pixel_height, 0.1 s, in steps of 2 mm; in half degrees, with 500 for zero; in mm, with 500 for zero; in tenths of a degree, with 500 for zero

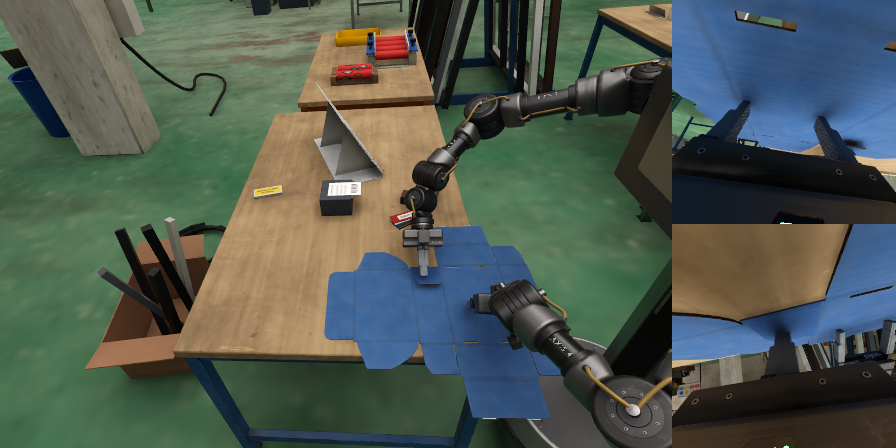R 178 827 729, -6 63 -78, 100 0 -8, 0. L 328 835 607, 7 82 57, -99 0 13, 90. Base. Camera 1633, -6 65 76, 100 9 0

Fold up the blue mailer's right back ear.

R422260416501500500501 L488307395499500500501 B500500500
